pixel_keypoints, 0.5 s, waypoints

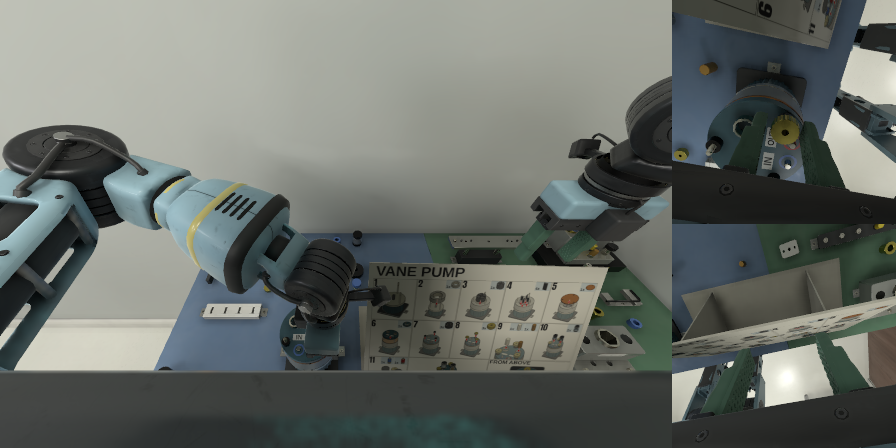R 330 44 377, 0 70 72, 100 1 -1, 60. L -16 209 443, 1 70 72, -6 72 -69, 33. Base. Head 0 46. Camera 623, 0 -70 -72

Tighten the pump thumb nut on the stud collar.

L488624500497688504485648496 B500500500
